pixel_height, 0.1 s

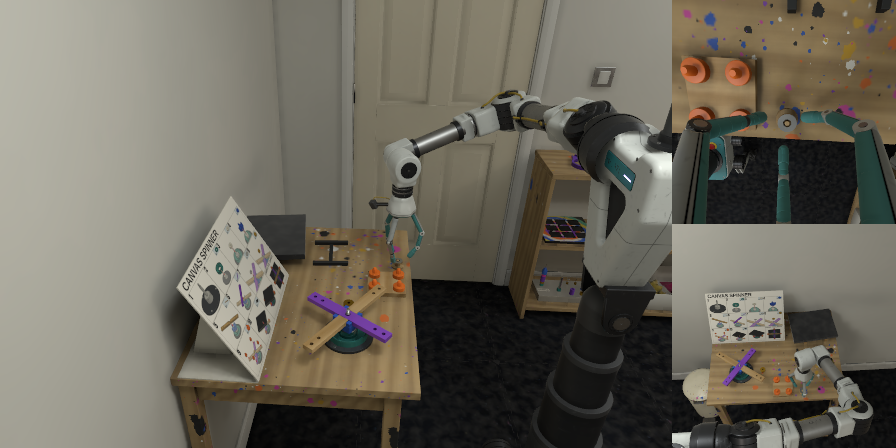R 187 850 1292, 0 100 -1, 52 0 85, 53, tips 0 -33 200, 28 17 199, -29 16 200. Base. Camera 900, 0 50 87, 100 0 0

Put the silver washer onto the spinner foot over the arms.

R397255041500500500501i500500500m500500500 B500500500
